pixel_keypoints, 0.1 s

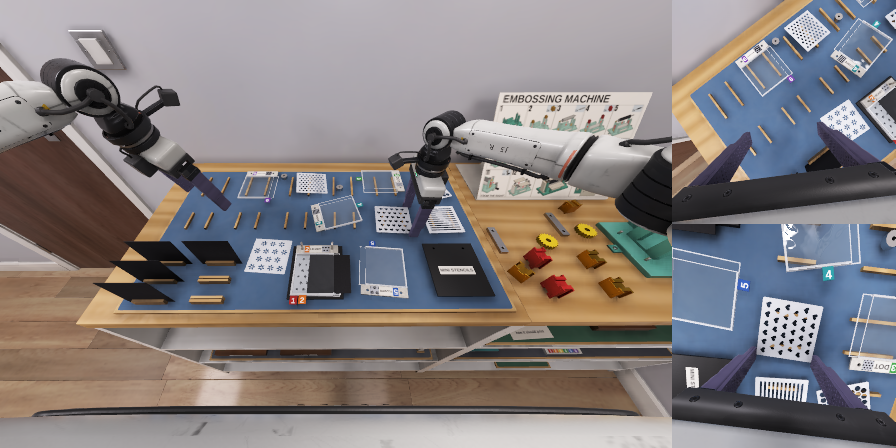R 212 -18 638, 0 64 77, 4 -77 64, 99. L -314 -71 536, 13 45 88, 87 38 -32, 120. Base. Head 0 50. Camera 1355, 0 -64 -77

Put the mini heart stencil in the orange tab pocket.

R585437485576510491570466484 E501500
